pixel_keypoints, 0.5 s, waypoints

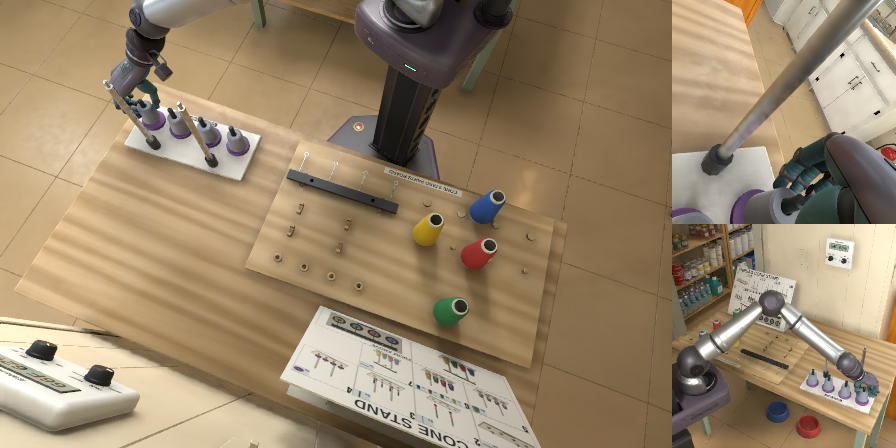R -468 -283 940, -3 33 94, -88 45 -18, 31, tips 15 22 124, 21 68 125, 3 68 125, -12 61 122, -28 63 109. Base. Camera 871, 2 -34 -94

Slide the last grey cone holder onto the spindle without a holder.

R287280508322323508299337507t500494500i500506500m500506500r500506500l500506500 B500500500
